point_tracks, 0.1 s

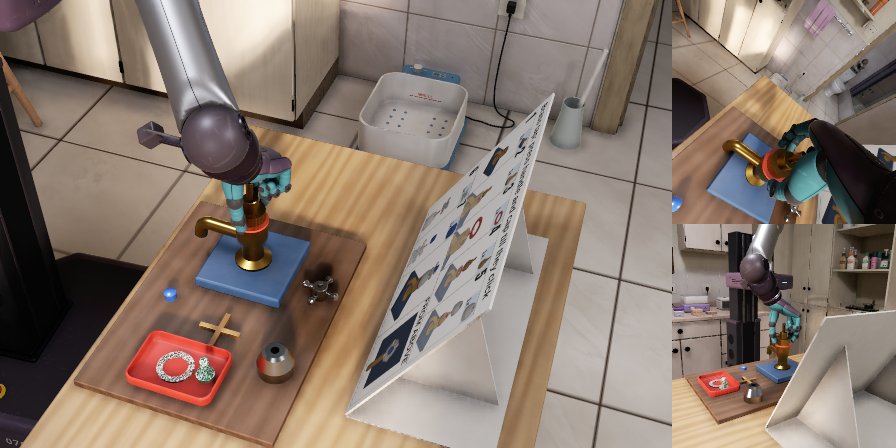R -119 -20 1224, -1 74 67, 30 -64 71, 50, tips 15 15 124, 24 79 126, 6 79 125, -10 40 66, -21 39 60. Camera 946, 2 -73 -68
0: (244.2, 139.3, 1.143)
1: (239.7, 224.9, 1.199)
2: (258.3, 193.4, 1.248)
3: (0.015, 0.015, 0.124)
4: (0.024, 0.079, 0.126)
5: (0.006, 0.079, 0.125)
6: (-0.010, 0.040, 0.066)
7: (-0.021, 0.039, 0.060)

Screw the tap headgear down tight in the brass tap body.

0: (244.8, 139.8, 1.143)
1: (254.0, 225.5, 1.200)
2: (243.7, 193.1, 1.249)
3: (0.016, 0.014, 0.124)
7: (-0.021, 0.040, 0.060)
